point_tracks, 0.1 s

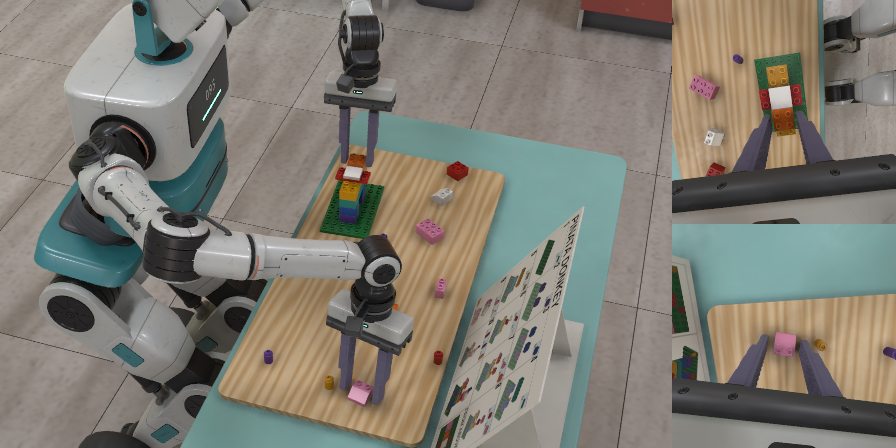R 42 267 1688, -7 82 57, -87 -33 37, 49. L 42 -130 2014, -3 83 55, -97 -15 18, 38. Base. Camera 1348, 0 -75 -66
0: (367.7, 330.8, 1.620)
1: (379.7, 395.3, 1.675)
2: (342.7, 378.8, 1.701)
10: (359.0, 100.8, 1.948)
11: (341.8, 154.2, 2.019)
12: (371.2, 158.3, 2.009)
base: (0.000, 0.000, 0.000)

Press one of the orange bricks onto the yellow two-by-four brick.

0: (367.6, 330.7, 1.620)
1: (372.1, 391.8, 1.680)
2: (350.2, 382.0, 1.696)
10: (359.1, 100.8, 1.948)
11: (340.1, 154.0, 2.020)
12: (373.0, 158.6, 2.008)
